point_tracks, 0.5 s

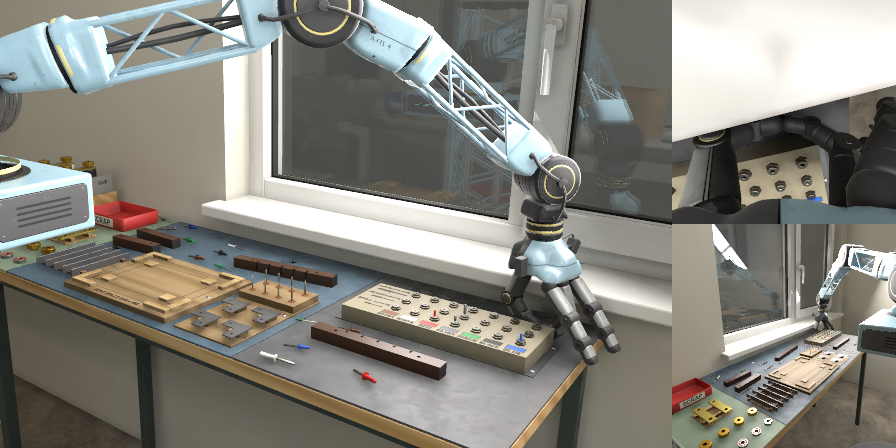R 354 188 1214, 4 96 28, 60 20 -77, 0, tips 0 -13 157, 30 120 161, 0 7 159, -30 119 162. Camera 509, 2 -96 -27
0: (541.5, 266.2, 1.180)
1: (534.0, 329.3, 1.222)
2: (543.5, 333.0, 1.206)
3: (0.000, -0.013, 0.157)
4: (0.030, 0.120, 0.161)
5: (0.000, 0.007, 0.159)
6: (-0.030, 0.119, 0.162)

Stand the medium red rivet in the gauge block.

0: (542.8, 255.7, 1.175)
1: (535.2, 319.4, 1.217)
2: (544.8, 323.0, 1.201)
3: (0.000, -0.009, 0.155)
4: (0.030, 0.104, 0.172)
5: (0.000, 0.000, 0.156)
6: (-0.030, 0.104, 0.172)
